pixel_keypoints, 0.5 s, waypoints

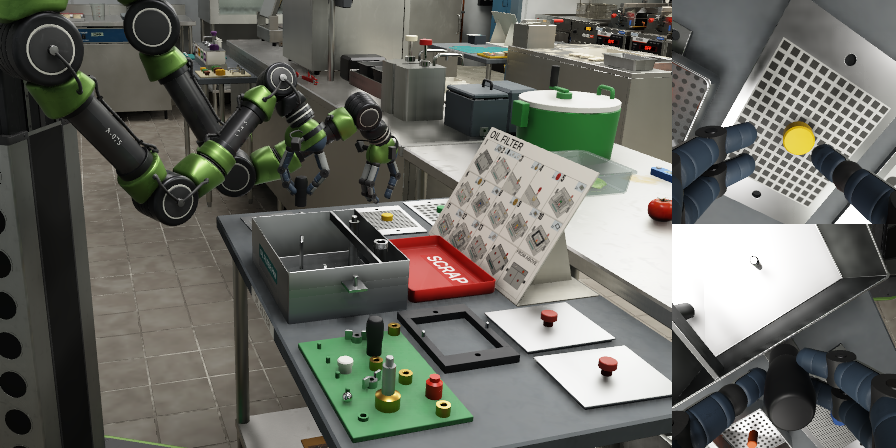R -75 -80 1689, -8 94 33, -99 -13 11, 19, tips 0 -18 144, 12 17 146, -12 20 147. L 113 -75 1956, -2 94 33, 74 -21 64, 36, tips 0 27 145, 12 -26 147, -12 -26 147. Base. Camera 650, 2 -94 -33

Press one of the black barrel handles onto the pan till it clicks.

R468372516469451517459449515t500527486i500478490m500474489 L545387500552452501534458499t500500500i500500500m500500500 B500500500
